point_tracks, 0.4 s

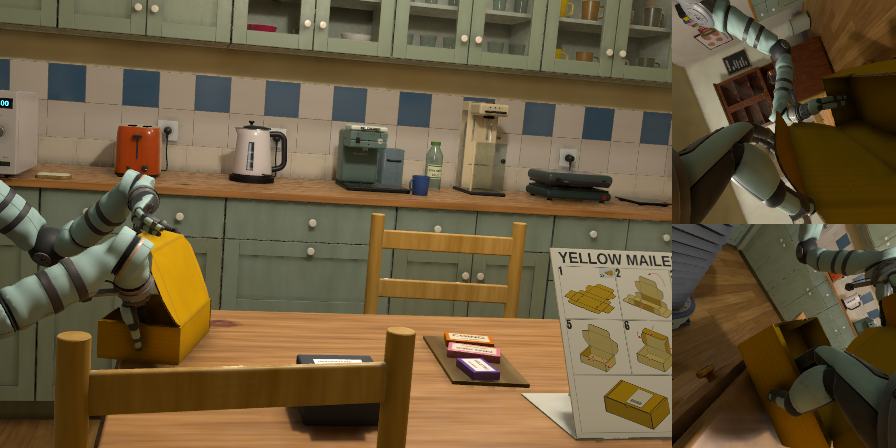R -341 207 1399, 12 98 18, -18 -16 97, 3, tips 15 32 103, 18 49 105, 4 46 104. L -325 18 1551, 79 50 -35, 35 10 93, 67, tips 12 2 104, 16 -77 105, 3 -78 105. Base. Camera 460, 8 -99 -14
0: (127.3, 275.5, 1.377)
1: (138.4, 344.0, 1.388)
2: (139.2, 340.0, 1.410)
3: (0.015, 0.032, 0.103)
4: (0.018, 0.049, 0.105)
5: (0.004, 0.046, 0.104)
10: (123.1, 201.7, 1.593)
11: (178.6, 234.2, 1.592)
12: (154.3, 230.1, 1.511)
13: (0.012, 0.002, 0.104)
14: (0.016, -0.077, 0.105)
15: (0.003, -0.078, 0.105)
base: (0.000, 0.000, 0.000)

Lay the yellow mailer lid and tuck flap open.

0: (127.8, 279.7, 1.379)
1: (138.3, 347.9, 1.391)
2: (139.0, 344.4, 1.410)
3: (0.017, 0.060, 0.089)
4: (0.017, 0.029, 0.096)
5: (0.004, 0.041, 0.101)
10: (107.6, 190.7, 1.596)
11: (159.3, 227.1, 1.596)
12: (139.9, 223.8, 1.526)
13: (0.012, -0.010, 0.105)
14: (0.018, -0.070, 0.105)
15: (0.003, -0.075, 0.105)
